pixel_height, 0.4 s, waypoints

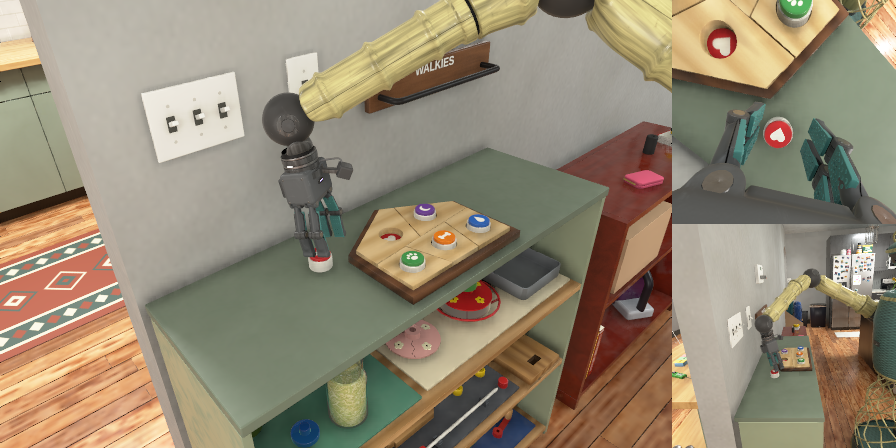R -51 515 795, 19 98 -9, -41 0 -91, 59. Base. Camera 582, -3 52 85, 100 5 0

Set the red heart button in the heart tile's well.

R324249040500500500500 B500500500
